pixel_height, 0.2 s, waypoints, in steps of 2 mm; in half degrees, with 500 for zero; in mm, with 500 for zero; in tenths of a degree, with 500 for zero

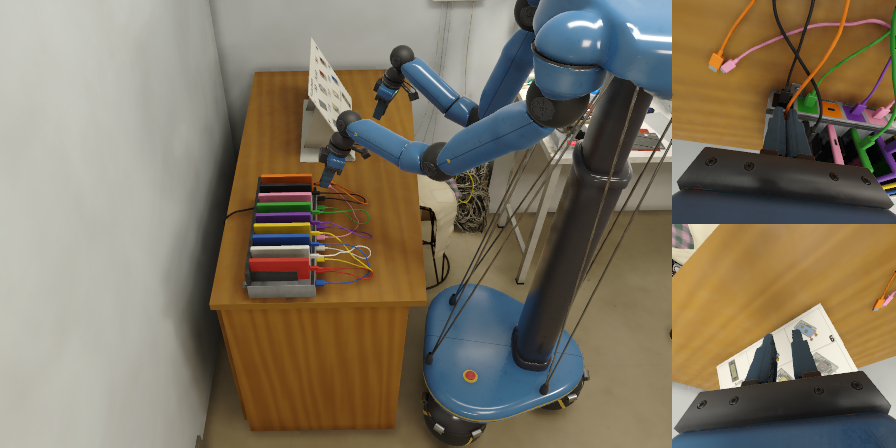R 131 1007 1630, -27 95 13, -43 0 -90, 23. L -50 1072 1341, -34 94 0, 1 0 -100, 6. Base. Camera 1915, -1 68 73, 100 1 0

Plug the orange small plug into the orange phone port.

R378112454 L322181422500500500494 B500500500
